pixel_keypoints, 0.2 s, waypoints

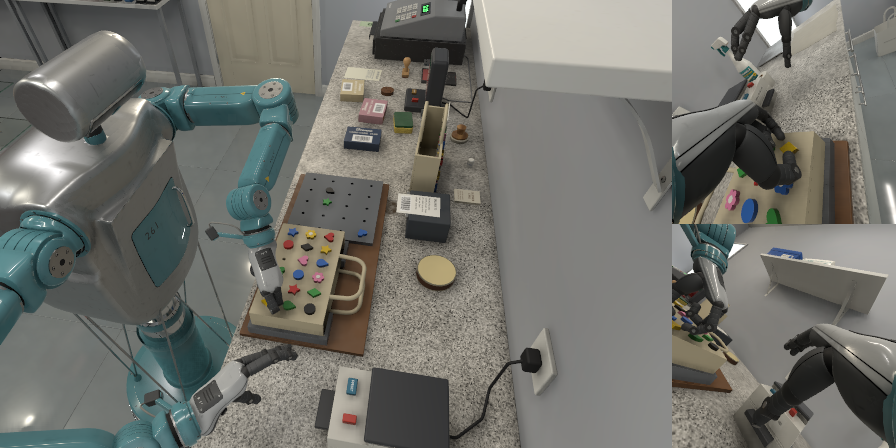R -112 261 728, 66 14 74, 52 -80 -30, 96, tips 15 -12 123, 21 106 124, 4 106 125. L -144 168 910, -3 73 69, -47 -61 63, 12, tips 18 -28 107, 18 -65 108, 7 -43 71. Base. Camera 859, 0 -70 -72

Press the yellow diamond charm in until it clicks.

R373739500 L426555495428597502435617499t500500500i500500500m499500503
